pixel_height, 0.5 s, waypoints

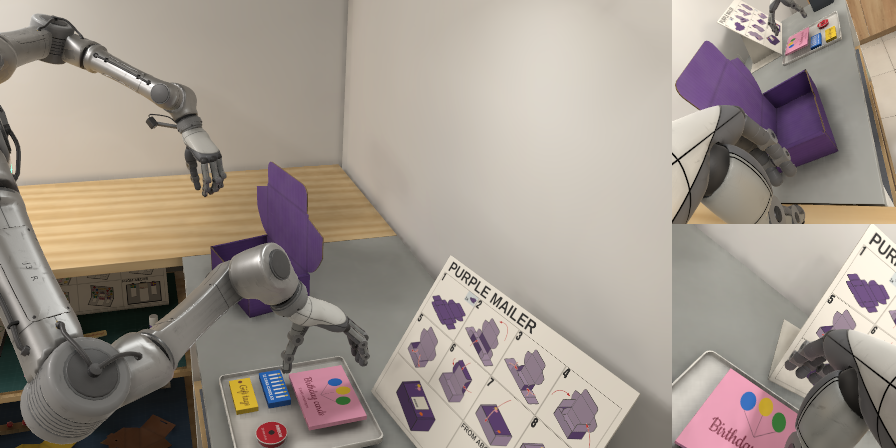R -2 716 955, 0 100 0, 95 0 30, 104, tips 8 -15 130, 25 117 132, 6 118 133, -11 119 128. L -322 640 1559, 0 100 0, -71 0 70, 28, tips 15 -28 134, 25 -73 136, 6 -72 135, -11 -73 132. Base. Camera 817, 1 43 91, 100 -3 0

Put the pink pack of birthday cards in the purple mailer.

R324389032500500500500t500500500i500500500m500500500r500500500 L201187177500500500501t500500500m500499500 B500500500
